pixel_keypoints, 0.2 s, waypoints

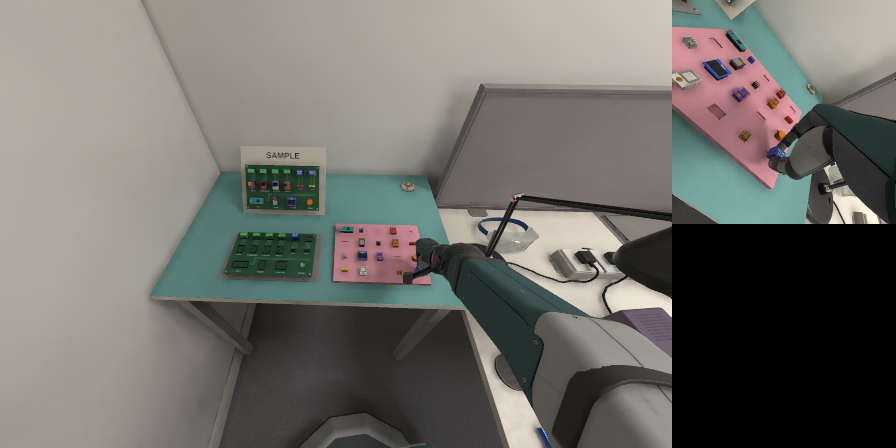R 232 119 639, 11 65 75, 3 -76 65, 3, tips 15 33 124, 16 58 126, 6 44 69. Base. Head 83 49. Camera 605, 0 -65 -76

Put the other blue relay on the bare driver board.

R575472569570518565568512556t501507498i501492498m500500496 B500500500 E500500
